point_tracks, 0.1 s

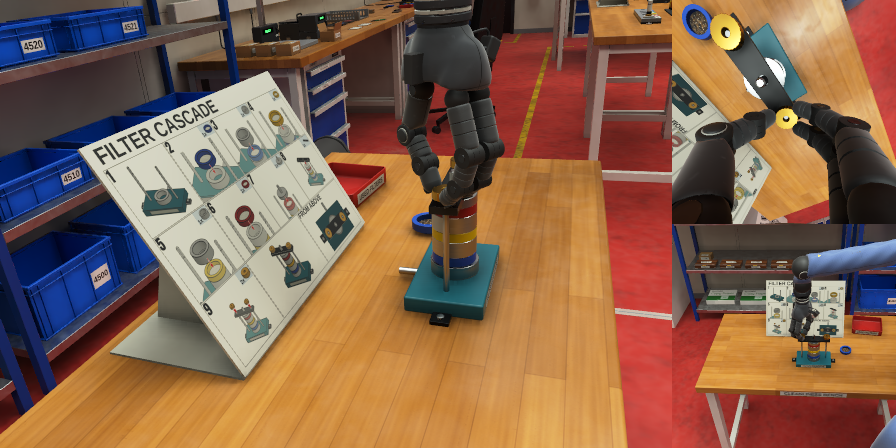R 128 -51 678, 9 91 41, 54 30 -79, 21, tips 0 -22 176, 15 20 177, -15 23 178. Base. Camera 1254, -9 -91 -41
0: (442.3, 77.1, 0.629)
1: (431.6, 175.9, 0.694)
2: (455.7, 184.4, 0.662)
3: (0.000, -0.022, 0.176)
4: (0.015, 0.020, 0.177)
5: (-0.015, 0.023, 0.178)
base: (0.000, 0.000, 0.000)

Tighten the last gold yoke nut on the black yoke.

0: (443.6, 78.6, 0.628)
1: (441.2, 177.9, 0.689)
2: (448.2, 185.3, 0.665)
3: (0.000, -0.013, 0.173)
4: (0.015, 0.015, 0.175)
5: (-0.015, 0.015, 0.176)
